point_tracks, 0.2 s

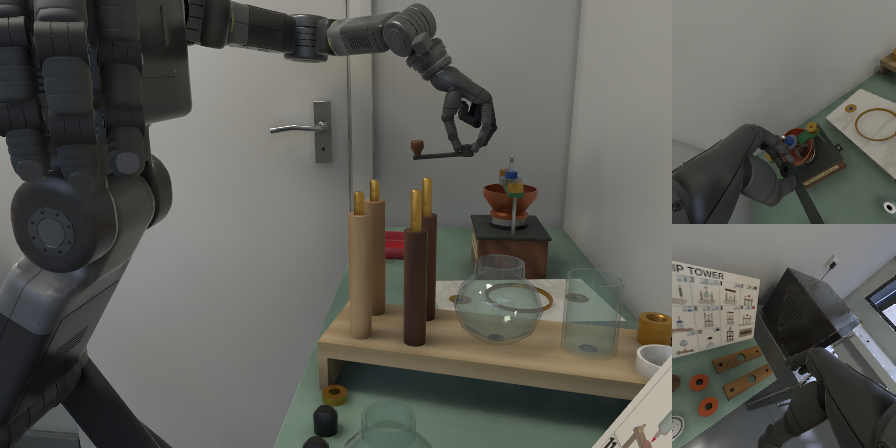R -110 -43 277, 2 96 27, 36 24 -90, 96, tips 15 -12 123, 21 106 124, 4 106 125, -13 107 122, -28 104 102. L 232 -141 1015, 1 97 26, -99 -2 12, 15, tips 15 -31 124, 24 -60 125, 6 -61 125, -10 -43 56, -22 -41 51. Base. Camera 377, -3 -96 -26
0: (70.4, -149.8, 0.245)
1: (106.3, 123.0, 0.329)
2: (107.9, 147.7, 0.225)
3: (0.015, -0.012, 0.123)
4: (0.021, 0.106, 0.124)
5: (0.004, 0.106, 0.125)
6: (-0.013, 0.107, 0.122)
7: (-0.028, 0.104, 0.102)
10: (469.4, 73.3, 0.984)
11: (456.3, 143.4, 1.017)
12: (476.3, 143.4, 1.013)
13: (0.015, -0.031, 0.124)
14: (0.024, -0.060, 0.125)
15: (0.006, -0.061, 0.125)
16: (-0.010, -0.043, 0.056)
17: (-0.022, -0.041, 0.051)
base: (0.000, 0.000, 0.000)

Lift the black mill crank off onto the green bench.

0: (69.3, -150.2, 0.245)
1: (105.3, 122.5, 0.329)
2: (106.4, 146.9, 0.225)
10: (443.8, 95.2, 1.001)
11: (434.5, 163.4, 1.033)
12: (446.0, 163.6, 1.031)
13: (0.016, -0.050, 0.118)
14: (0.022, -0.051, 0.122)
15: (0.005, -0.052, 0.121)
17: (-0.021, -0.041, 0.051)
